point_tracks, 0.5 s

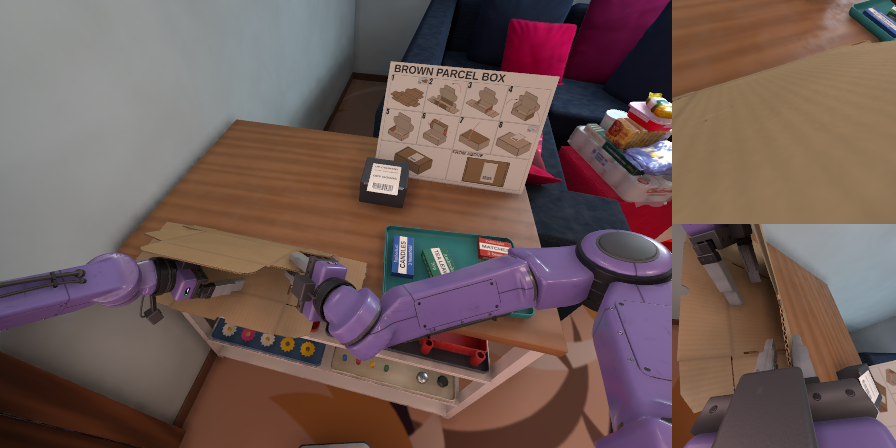R -77 82 581, -55 -26 80, 26 -96 -13, 24. L -240 99 663, 59 3 81, 65 57 -50, 90. Base. Head -2 48. Camera 1380, 0 -67 -74
0: (327.9, 293.4, 0.485)
1: (292.2, 276.3, 0.584)
2: (297.7, 254.9, 0.578)
10: (169.1, 273.9, 0.566)
11: (238.0, 284.9, 0.635)
12: (214.3, 252.5, 0.690)
base: (0.000, 0.000, 0.000)
head: (-0.043, 0.841)

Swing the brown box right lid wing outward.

0: (361.3, 210.1, 0.506)
1: (312.8, 235.7, 0.582)
2: (325.0, 212.0, 0.612)
10: (171.0, 275.5, 0.572)
11: (238.7, 287.2, 0.642)
12: (215.3, 255.0, 0.697)
head: (-0.045, 0.840)
